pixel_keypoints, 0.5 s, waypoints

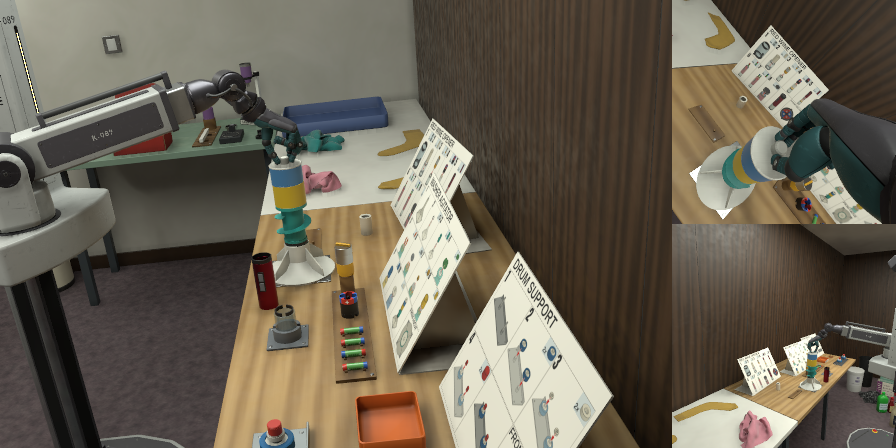R -128 -164 1748, 10 92 39, 93 -22 29, 19, tips 14 30 122, 24 64 123, 6 64 123, -8 29 65, -17 31 56. Base. Camera 1555, -10 -92 -37

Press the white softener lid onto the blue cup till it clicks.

R441329500436403498459396502t501489500i500510500m500510500r499503512l500501511 B500500500
